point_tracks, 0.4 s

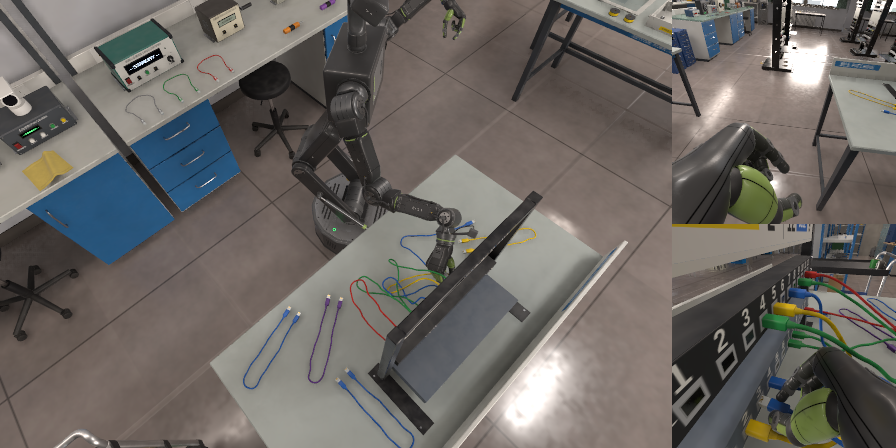R 381 199 1266, 41 81 43, -74 57 -36, 2, tips 15 34 125, 16 59 125, 7 45 64, -10 42 57, -22 42 51. L 493 -813 1624, -23 89 39, -91 -34 25, 14, tips 15 -26 124, 15 -67 125, 6 -44 74, -10 -40 66, -21 -39 60. Base. Camera 1322, -6 -49 -87
0: (437.7, 254.6, 1.215)
1: (450.2, 280.0, 1.270)
2: (446.0, 284.2, 1.262)
3: (0.015, 0.034, 0.125)
4: (0.016, 0.059, 0.125)
5: (0.007, 0.045, 0.064)
6: (-0.010, 0.042, 0.057)
7: (-0.022, 0.042, 0.051)
10: (459.2, 3.5, 1.577)
11: (445.4, 33.8, 1.628)
12: (453.1, 35.5, 1.620)
13: (0.015, -0.026, 0.124)
14: (0.015, -0.067, 0.125)
15: (0.006, -0.044, 0.074)
16: (-0.010, -0.040, 0.066)
17: (-0.021, -0.039, 0.060)
base: (0.000, 0.000, 0.000)

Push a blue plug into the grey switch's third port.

0: (438.3, 255.1, 1.214)
1: (450.6, 280.7, 1.269)
2: (446.9, 284.5, 1.261)
3: (0.017, 0.043, 0.122)
4: (0.017, 0.050, 0.123)
7: (-0.022, 0.042, 0.052)
10: (459.1, 3.5, 1.577)
11: (445.3, 33.8, 1.629)
12: (453.1, 35.5, 1.620)
13: (0.015, -0.025, 0.124)
15: (0.006, -0.043, 0.074)
17: (-0.021, -0.039, 0.059)
